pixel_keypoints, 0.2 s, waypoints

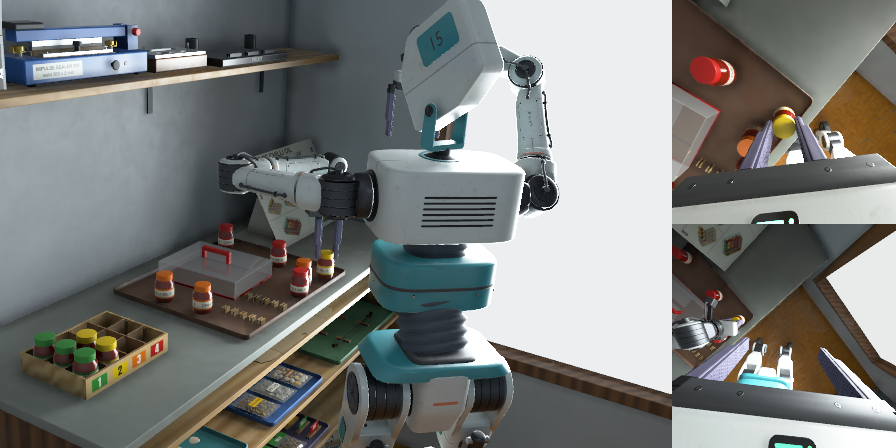R 213 -255 1991, -8 94 33, 97 -1 25, 128. L -27 83 2022, -8 94 33, 95 -3 30, 40. Base. Camera 1679, 8 -94 -33

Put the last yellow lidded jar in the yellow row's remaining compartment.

R580297500 L494462493494523491487523497 B500500500
